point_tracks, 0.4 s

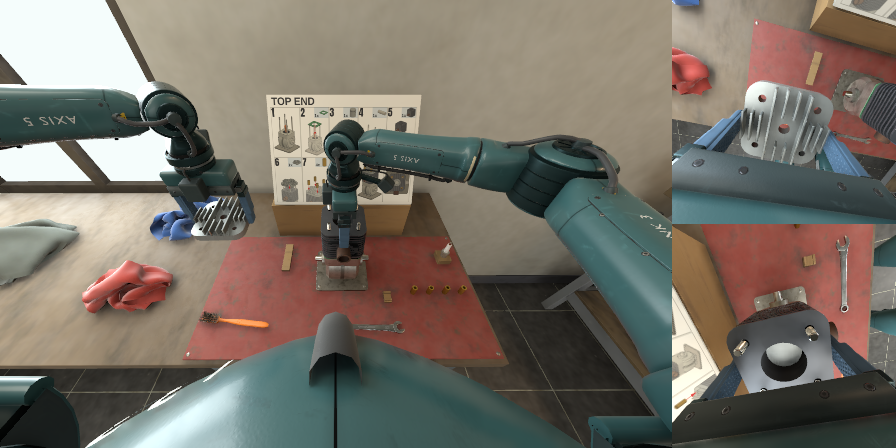R 18 2 542, 1 69 72, 1 72 -69, 104. L -234 -15 465, 1 69 72, 100 -1 -1, 104. Base. Head 0 46. Camera 592, 0 -69 -72
0: (343.1, 183.0, 0.456)
1: (341.7, 206.6, 0.585)
2: (343.2, 243.8, 0.499)
10: (195.8, 164.8, 0.378)
11: (252.0, 215.4, 0.464)
12: (192.6, 215.8, 0.465)
base: (0.000, 0.000, 0.000)
head: (-0.001, 0.801)

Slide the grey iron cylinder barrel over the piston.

0: (343.1, 184.9, 0.457)
1: (341.7, 209.6, 0.582)
2: (343.0, 243.2, 0.505)
10: (194.9, 164.2, 0.375)
11: (248.8, 215.1, 0.462)
12: (194.7, 215.5, 0.463)
